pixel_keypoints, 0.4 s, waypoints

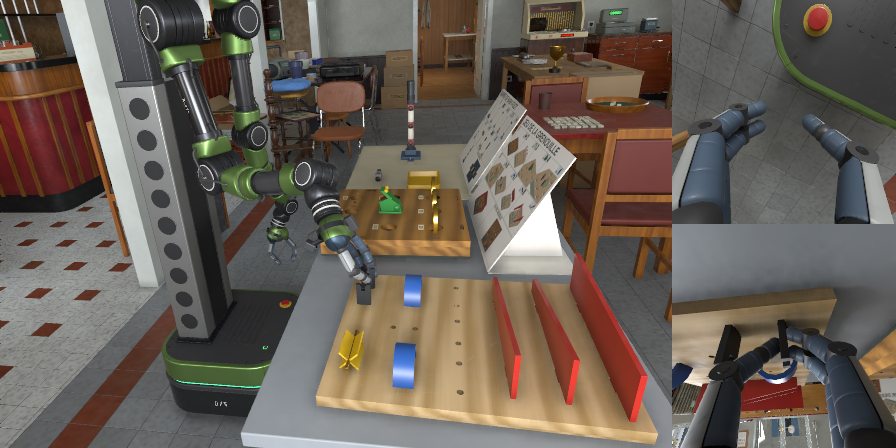R 65 108 969, 55 80 24, 21 -41 89, 3, tips 0 -10 145, 12 9 147, -12 10 146. L -211 147 1934, 26 93 25, -96 28 -7, 40, tips 0 29 146, 12 -28 147, -12 -28 147. Base. Camera 1284, -7 -91 -40

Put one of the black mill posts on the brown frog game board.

R497489494529561497530556491t500511495i500490496m500491497 L441511500441555500457548501t500500500i500500500m500500500 B500500500
